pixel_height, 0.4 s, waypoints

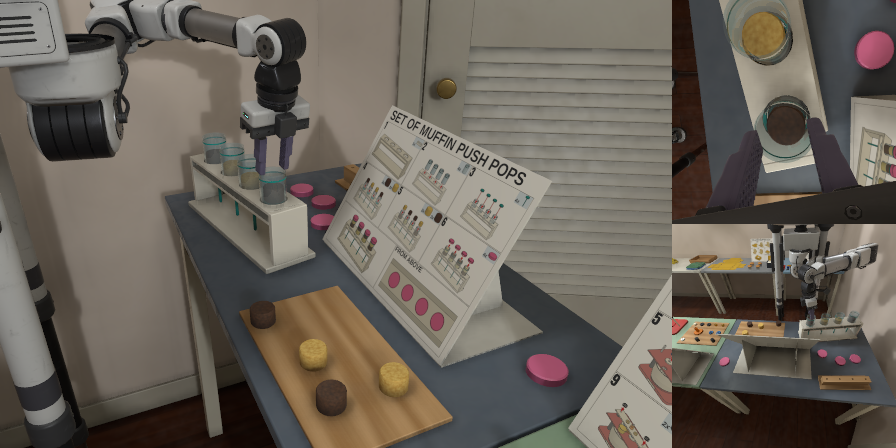R -115 362 960, -12 98 17, 82 0 57, 38. Base. Camera 550, 0 45 89, 100 0 0

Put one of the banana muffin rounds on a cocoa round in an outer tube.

R271163188500500500506 B500500500
